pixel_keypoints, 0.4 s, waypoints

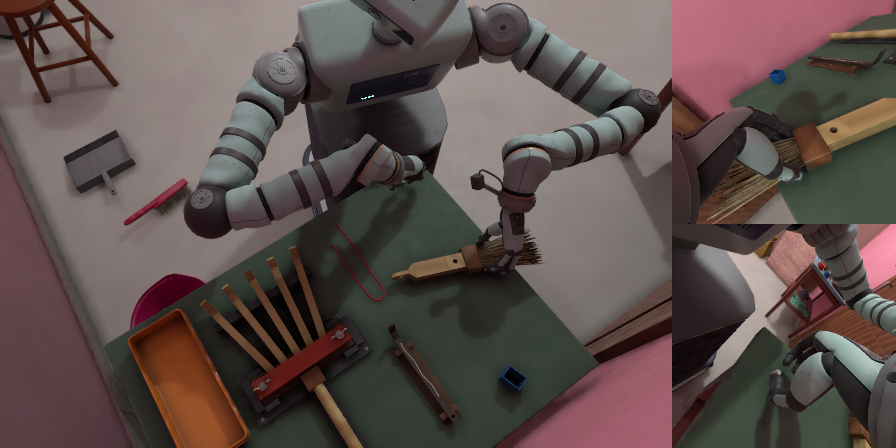R 146 -85 1071, 5 44 90, 90 -41 15, 9, tips 14 24 91, 15 55 91, 5 37 62. L 290 61 984, -37 50 78, -35 -86 38, 40, tips 7 -12 106, 22 -61 106, 3 -68 106. Base. Camera 947, -5 -43 -90

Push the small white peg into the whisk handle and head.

R572394509563444508572438507t500500500i500499500m500500500 L688501503642532500652561505t503471495i498513497m500515496 B500500500
